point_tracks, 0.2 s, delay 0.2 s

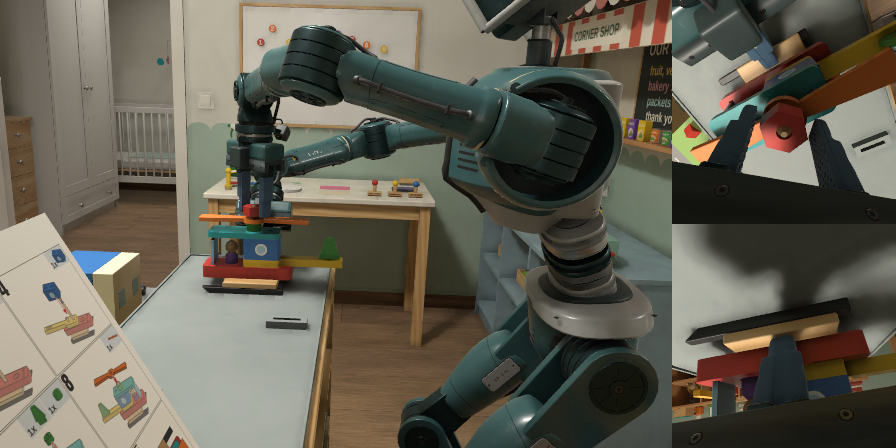R -152 68 1134, -6 89 -46, 100 6 -2, 0. L -149 -30 1063, -4 97 24, 72 19 -66, 48. Base. Camera 391, 3 -97 -24
0: (264.4, 204.4, 1.189)
1: (252.2, 257.7, 1.135)
2: (262.4, 258.3, 1.134)
10: (253.9, 141.0, 1.034)
11: (265.6, 210.1, 1.041)
12: (242.2, 203.6, 1.086)
base: (0.000, 0.000, 0.000)

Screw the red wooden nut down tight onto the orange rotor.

0: (264.3, 206.0, 1.190)
1: (252.2, 259.5, 1.136)
2: (262.6, 260.1, 1.136)
10: (253.7, 141.4, 1.034)
11: (259.8, 207.9, 1.059)
12: (247.0, 206.5, 1.067)
